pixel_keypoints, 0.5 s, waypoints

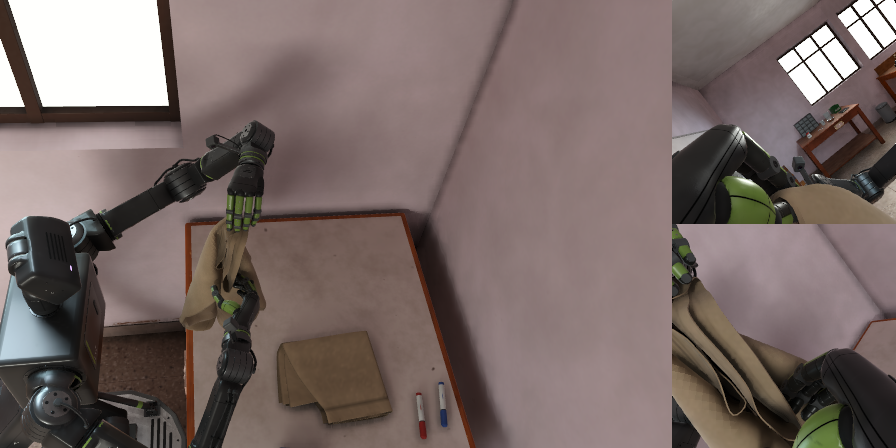R -262 143 1406, -65 -53 54, 76 -44 48, 37, tips 15 19 125, 21 71 126, 4 72 125, -12 73 122, -28 74 109. L -230 1 1323, -16 97 17, -2 -17 99, 0, tips 17 -37 126, 22 -53 127, 4 -51 126, -12 -47 122, -28 -49 109. Base. Camera 1673, 13 -63 -77

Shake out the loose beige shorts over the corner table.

R418634500383593503397582497t500509500i500488500m500490500r500490500l500490500 L405421500398498497397499502t504458476i496527486m501513493r500500500l500500500 B500500500
